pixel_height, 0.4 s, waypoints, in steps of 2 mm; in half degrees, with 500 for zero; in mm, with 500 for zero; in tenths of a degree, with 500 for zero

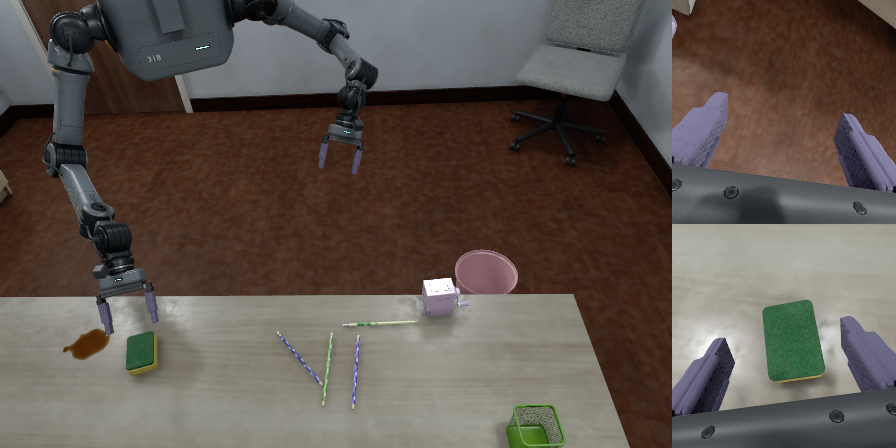R -551 950 673, 19 68 -71, -97 0 -26, 94. L -58 924 1197, -25 79 -56, -94 -34 -6, 94. Base. Camera 1768, -5 70 72, 100 7 0

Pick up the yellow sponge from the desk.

R136342386500500500500 L337166421 B500500500
